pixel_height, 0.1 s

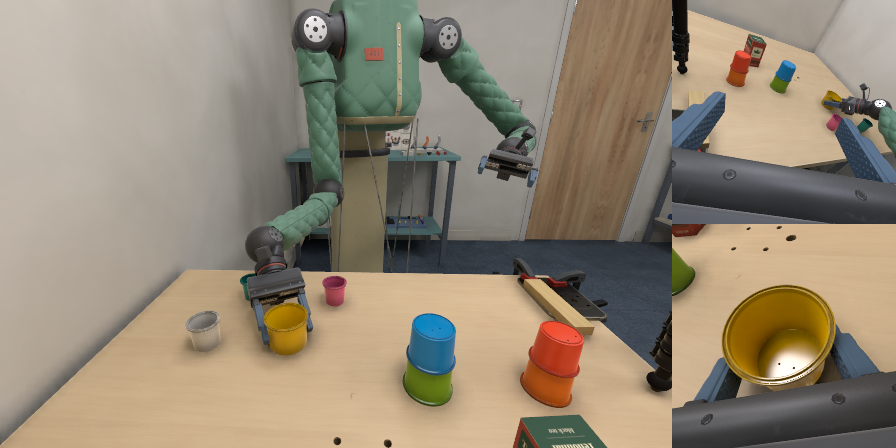R -100 396 478, 33 51 -79, -92 0 -39, 73. L 440 171 794, -50 18 -85, -86 -20 47, 110. Camera 426, -1 35 94, 100 2 0

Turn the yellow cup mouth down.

R286326039500500500498 L505175255500500500497
